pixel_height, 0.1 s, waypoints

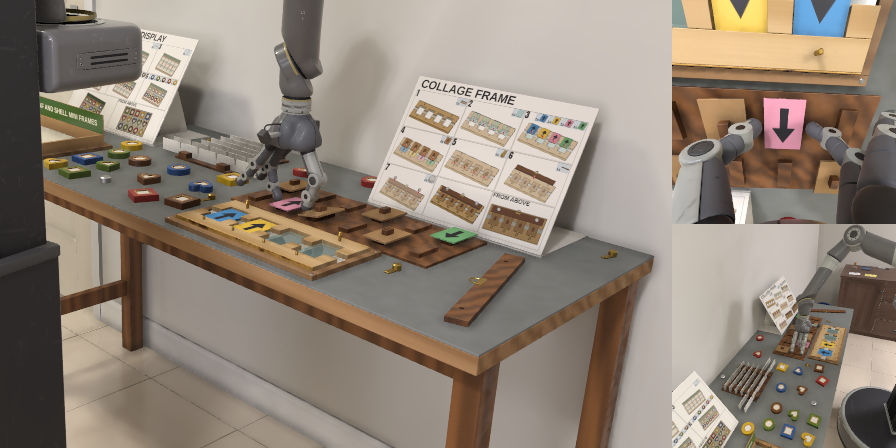R -59 506 1687, 0 100 0, -75 0 67, 60, tips 0 -42 176, 30 122 159, 0 40 178, -30 124 157. Base. Camera 539, 2 32 95, 100 -6 0

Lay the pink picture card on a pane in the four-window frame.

R291197029500502500501t500500500i500503497m500500500r500500500
